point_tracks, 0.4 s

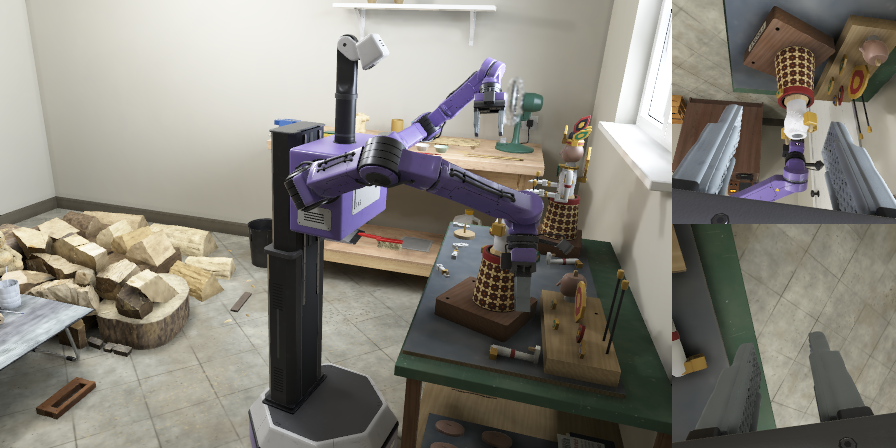R 406 179 1172, -5 99 -12, -25 -13 -96, 38. L 475 -289 1674, -12 96 -27, 95 3 -32, 61. Base. Camera 750, 3 -94 -34
0: (521.7, 250.0, 1.186)
1: (519.9, 304.6, 1.199)
2: (522.1, 305.1, 1.144)
10: (489.1, 95.8, 1.706)
11: (501.0, 129.8, 1.661)
12: (474.1, 130.5, 1.687)
base: (0.000, 0.000, 0.000)

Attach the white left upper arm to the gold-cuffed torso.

0: (527.0, 281.3, 1.218)
1: (518.7, 319.3, 1.291)
2: (517.3, 332.3, 1.241)
10: (489.1, 95.7, 1.706)
11: (501.0, 129.8, 1.661)
12: (474.1, 130.5, 1.687)
